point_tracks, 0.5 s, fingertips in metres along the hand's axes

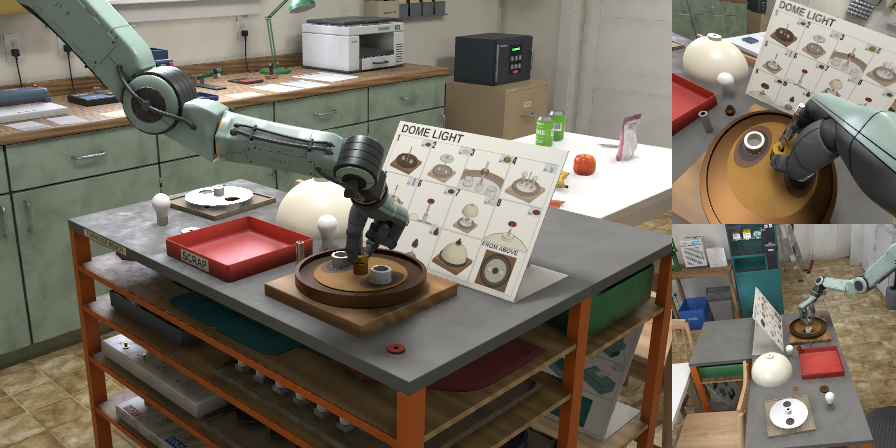R 49 52 1484, -25 83 51, 66 -24 71, 12, tips 20 34 148, 21 76 150, 8 54 76, -13 52 67. Base. Camera 606, -1 -95 -31
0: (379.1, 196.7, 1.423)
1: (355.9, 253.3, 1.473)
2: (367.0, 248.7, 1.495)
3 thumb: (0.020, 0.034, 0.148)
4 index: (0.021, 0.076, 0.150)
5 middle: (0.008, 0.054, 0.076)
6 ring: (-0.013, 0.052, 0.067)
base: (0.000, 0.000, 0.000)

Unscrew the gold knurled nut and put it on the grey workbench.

0: (379.2, 195.8, 1.422)
1: (354.8, 252.6, 1.470)
2: (367.2, 247.5, 1.496)
3 thumb: (0.020, 0.030, 0.149)
4 index: (0.021, 0.081, 0.150)
6 ring: (-0.013, 0.050, 0.067)
